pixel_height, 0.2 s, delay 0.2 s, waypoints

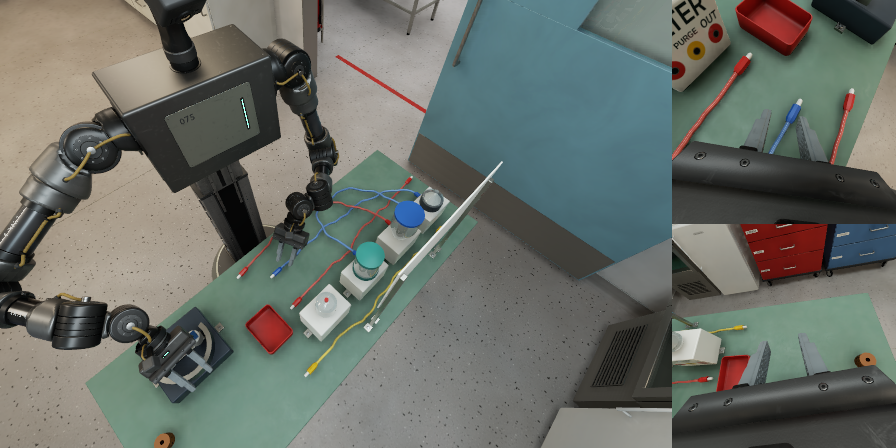R -280 839 55, 59 67 -45, -60 0 -80, 40. L -122 1010 432, -24 77 -59, -93 0 38, 36. Base. Camera 1077, 5 87 50, 100 -6 0

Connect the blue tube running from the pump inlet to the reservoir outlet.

R198375239500500499500 L275263061499507501500 B500500500
